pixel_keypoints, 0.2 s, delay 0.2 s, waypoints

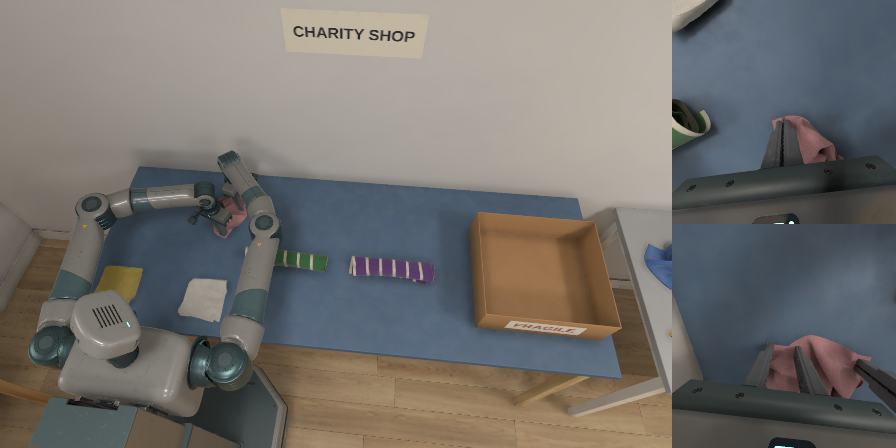R -384 -85 1726, 1 54 84, -37 78 -50, 37. L -449 32 1655, 2 53 85, -88 -39 26, 2. Base. Camera 2245, -2 -53 -85

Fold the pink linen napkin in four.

R401444502411463501405475504 L379487501384509502390514500 B500499500
